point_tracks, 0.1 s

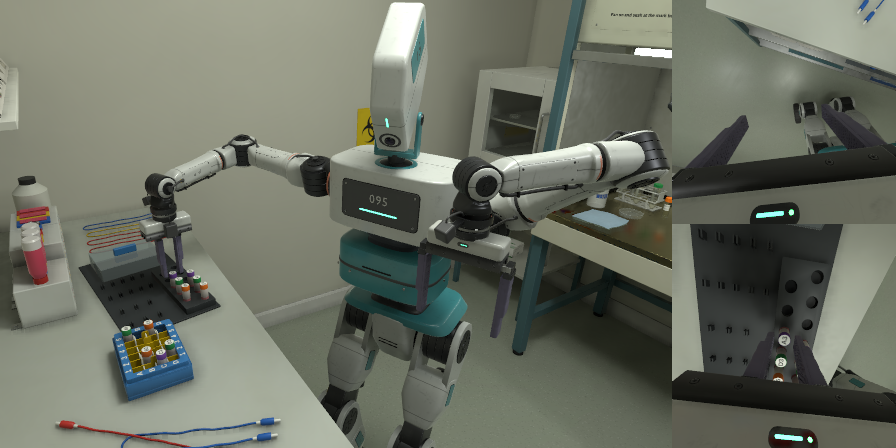R -475 134 1400, -2 91 41, 78 -25 58, 34. L 219 165 871, -2 91 41, -83 -24 50, 128. Base. Camera 781, 2 -91 -41
0: (166.0, 231.7, 1.350)
1: (162.0, 272.0, 1.384)
2: (180.3, 266.4, 1.415)
10: (464.7, 255.5, 0.822)
11: (418.6, 301.2, 0.908)
12: (497.3, 328.8, 0.834)
base: (0.000, 0.000, 0.000)

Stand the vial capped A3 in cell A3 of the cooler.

0: (166.4, 234.0, 1.354)
1: (163.2, 274.0, 1.389)
2: (180.0, 268.7, 1.418)
